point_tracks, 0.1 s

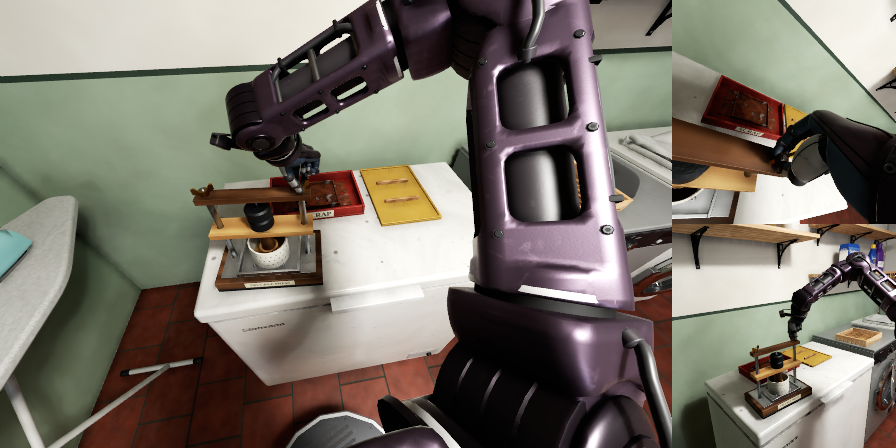R -77 -78 499, 1 69 73, 33 -69 65, 5, tips 4 30 102, 20 43 103, 6 51 106, -9 36 47, -18 35 43. Base. Head -30 46. Camera 571, 0 -69 -73
0: (288.0, 126.5, 0.412)
1: (294.0, 188.0, 0.491)
2: (299.3, 180.8, 0.507)
3: (0.004, 0.030, 0.102)
4: (0.020, 0.043, 0.103)
5: (0.006, 0.051, 0.106)
6: (-0.009, 0.036, 0.047)
7: (-0.018, 0.035, 0.043)
base: (0.000, 0.000, 0.000)
head: (-0.528, 0.811)

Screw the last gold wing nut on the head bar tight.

0: (289.8, 126.9, 0.412)
1: (295.9, 187.9, 0.492)
2: (300.2, 182.1, 0.505)
3: (0.011, 0.044, 0.097)
4: (0.019, 0.038, 0.101)
5: (0.005, 0.042, 0.101)
